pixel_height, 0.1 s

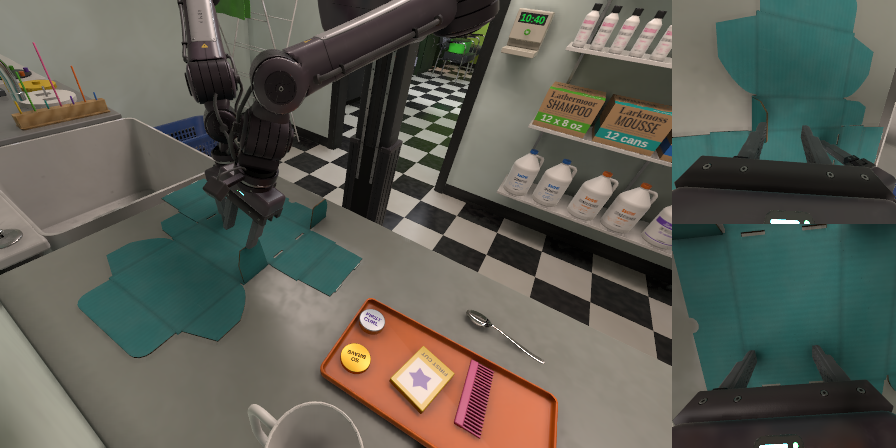R -183 460 608, 11 99 -7, -54 0 -84, 80. L -143 393 454, -27 96 4, -80 -25 55, 49. Base. Camera 475, 6 62 78, 100 -9 0

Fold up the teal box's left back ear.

R241214002500500500501 L232235060507502510501
